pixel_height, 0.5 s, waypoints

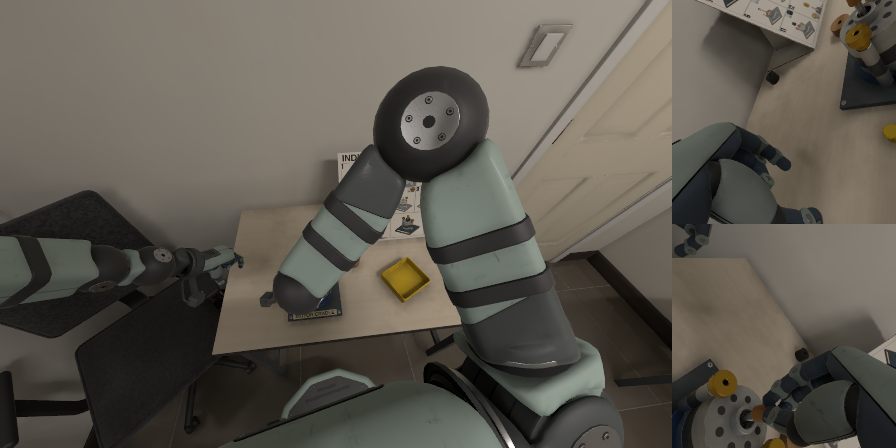R -67 506 256, 1 100 4, -19 -3 98, 0, tips 12 36 103, 20 45 105, 5 43 103, -8 36 48. L -271 536 271, 0 100 0, -52 -1 -85, 26, tips 13 -13 104, 13 -66 105, 5 -36 62, -8 -34 55. Base. Head -16 51. Camera 648, 0 77 63, 100 0 0

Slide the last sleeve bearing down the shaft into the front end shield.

R308273133500500500500t501499500i499499500m501503502r500499502 L231272111500500500499t500500500i500500500m500500500r500500500
